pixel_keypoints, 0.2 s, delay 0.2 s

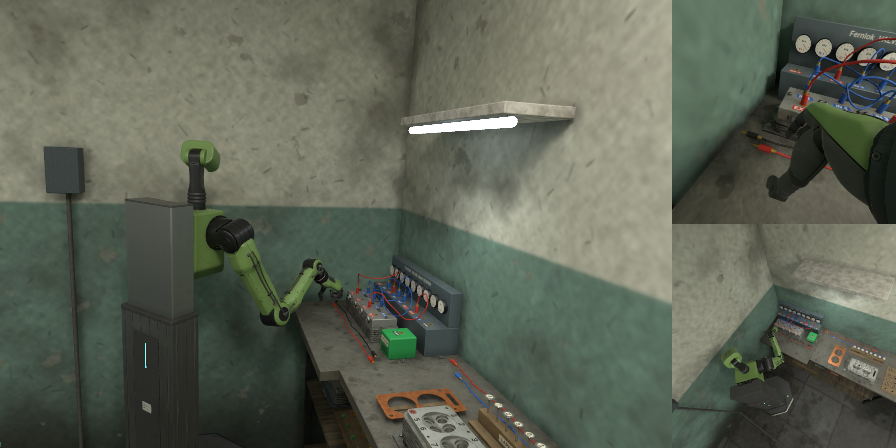R -24 332 1980, -12 83 55, 97 -1 23, 46, tips 16 6 121, 15 92 125, 6 43 74, -10 40 66. Base. Camera 1513, 5 -99 -16

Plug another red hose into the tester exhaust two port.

R498579500487611499504609501t501496503i500500501m500500500r500500500 B500500500
